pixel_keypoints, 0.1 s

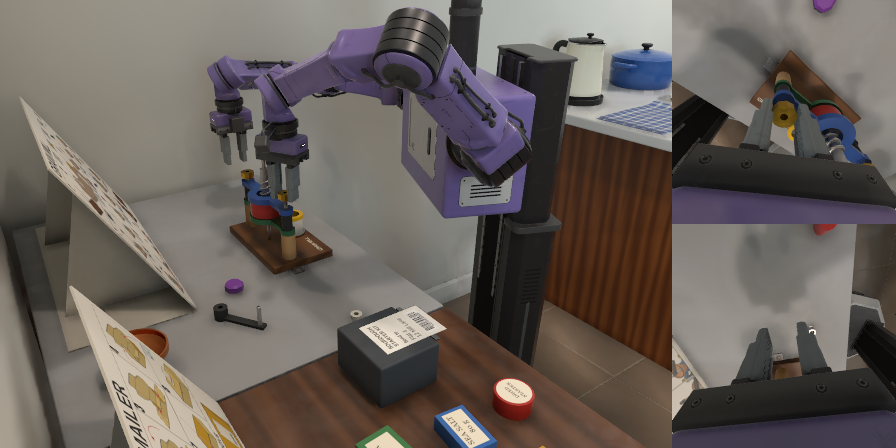R -259 -171 1451, 2 90 44, 85 -25 47, 32. L -104 -63 1148, 2 90 44, -88 -19 43, 29. Base. Camera 613, -2 -90 -44

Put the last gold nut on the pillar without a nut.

R394331500 L446370501444454496453456506 B500500500
